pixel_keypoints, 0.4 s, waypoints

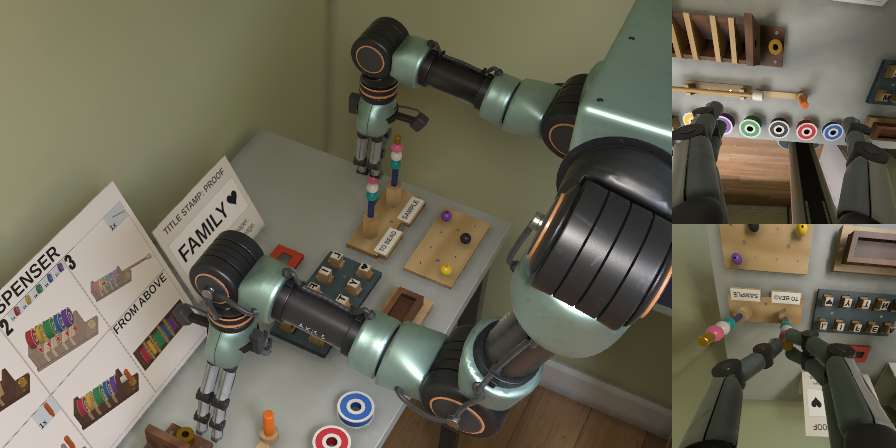R 63 -97 1720, -1 70 71, -37 66 -66, 1, tips 0 -9 145, 12 9 147, -12 9 146. L -131 218 1405, -2 70 71, 45 -63 63, 126, tips 0 75 145, 12 -74 147, -12 -74 147. Base. Camera 2127, 2 -70 -71

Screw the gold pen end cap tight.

R542327499543411496534414502t500506498i500497498m500496499 L397656500428683500373802500 B500500500
